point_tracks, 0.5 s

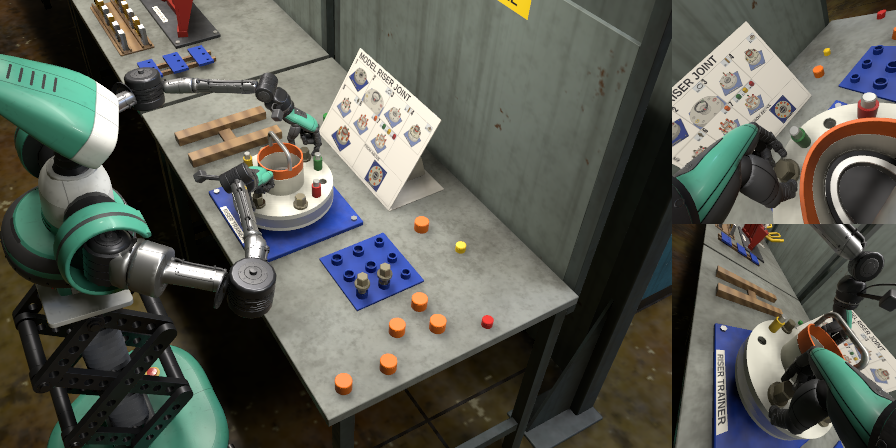R -211 -66 1883, 8 63 77, 18 -77 61, 23, tips 15 19 124, 14 70 125, 6 43 74, -10 41 66, -21 39 60. L -89 -201 2014, -6 79 61, -99 5 -16, 21, tips 13 -22 124, 15 -73 126, 6 -43 74, -10 -40 67, -22 -39 60. Base. Camera 2220, -1 -72 -70
0: (246.3, 166.2, 1.790)
1: (252.3, 204.0, 1.870)
2: (256.4, 191.6, 1.896)
3: (0.015, 0.019, 0.124)
4: (0.014, 0.070, 0.125)
5: (0.006, 0.043, 0.074)
6: (-0.010, 0.041, 0.066)
7: (-0.021, 0.039, 0.060)
10: (304.9, 113.6, 1.940)
11: (296.1, 151.5, 2.010)
12: (310.7, 151.0, 2.017)
13: (0.013, -0.022, 0.124)
14: (0.015, -0.073, 0.126)
15: (0.006, -0.043, 0.074)
16: (-0.010, -0.040, 0.067)
17: (-0.022, -0.039, 0.060)
base: (0.000, 0.000, 0.000)

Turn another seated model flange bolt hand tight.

0: (245.7, 171.5, 1.776)
1: (251.9, 209.5, 1.855)
2: (256.2, 196.3, 1.882)
4: (0.015, 0.074, 0.125)
7: (-0.021, 0.039, 0.059)
10: (312.5, 111.5, 1.947)
11: (303.2, 149.4, 2.017)
12: (317.8, 149.0, 2.024)
13: (0.014, -0.021, 0.125)
16: (-0.010, -0.041, 0.067)
17: (-0.021, -0.039, 0.060)
base: (0.000, 0.000, 0.002)
